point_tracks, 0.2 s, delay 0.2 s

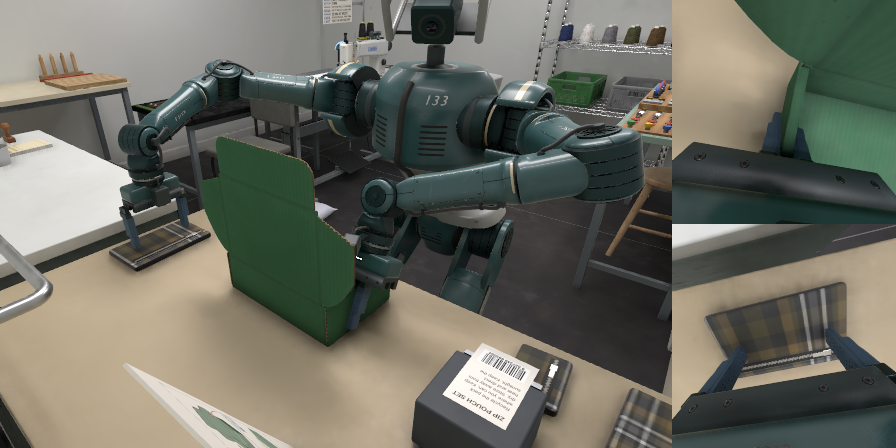R -390 16 973, 2 88 47, 62 -38 69, 110. L 21 158 723, -28 95 11, -74 -28 61, 9. Base. Camera 501, -1 -88 -47
0: (148.2, 180.3, 0.916)
1: (132.6, 242.2, 0.928)
2: (185.1, 219.4, 1.017)
10: (368.0, 249.4, 0.710)
11: (340.8, 314.5, 0.732)
12: (354.1, 321.8, 0.714)
base: (0.000, 0.000, 0.000)

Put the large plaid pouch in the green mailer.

0: (148.7, 187.6, 0.922)
1: (133.4, 249.1, 0.934)
2: (185.2, 225.7, 1.023)
10: (367.1, 249.5, 0.712)
11: (343.0, 316.3, 0.729)
12: (352.2, 321.1, 0.717)
